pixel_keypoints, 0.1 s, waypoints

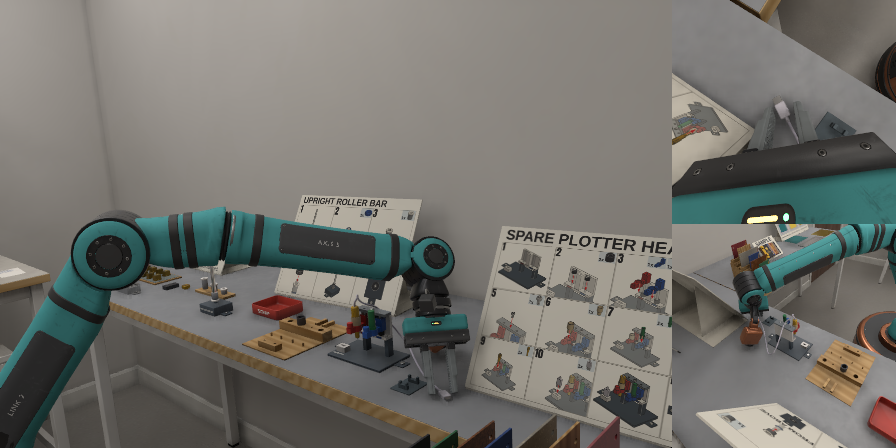R 184 282 1029, 7 94 -34, -100 8 0, 27. Camera 491, -8 -98 -18

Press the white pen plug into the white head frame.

R596640499610742499599743499
